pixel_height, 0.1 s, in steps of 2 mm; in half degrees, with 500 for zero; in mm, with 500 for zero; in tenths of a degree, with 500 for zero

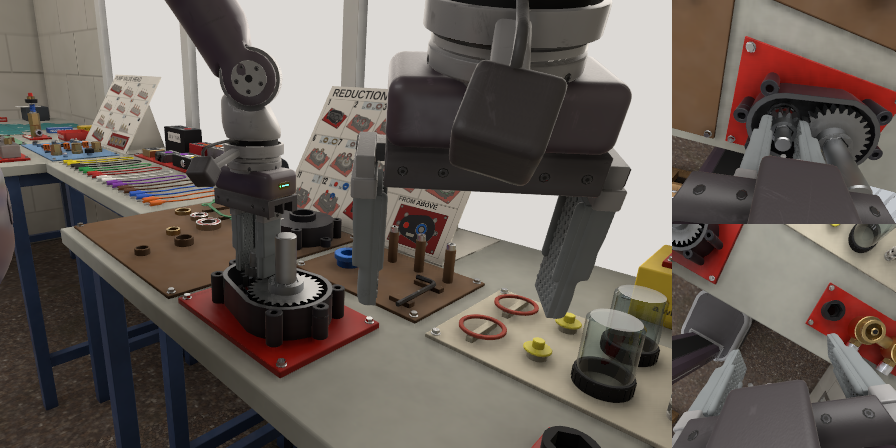R 75 111 251, 3 95 30, 99 0 -10, 94. L -94 229 555, 0 100 0, 79 0 -61, 28. Base. Camera 1168, 1 30 95, 100 -3 0

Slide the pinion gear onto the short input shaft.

R459280528 L256262470500500500515 B500500500
